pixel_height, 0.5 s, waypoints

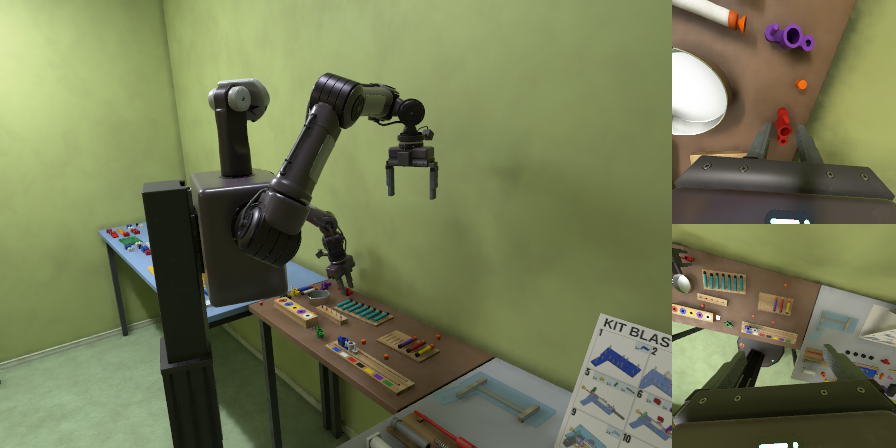R 187 254 1239, 0 100 0, 82 0 -58, 110. L 5 710 1709, 21 97 15, 65 -25 72, 35. Base. Camera 741, -1 26 97, 100 5 0

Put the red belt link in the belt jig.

R410192487500500500500 L346288024500500500476 B500500500
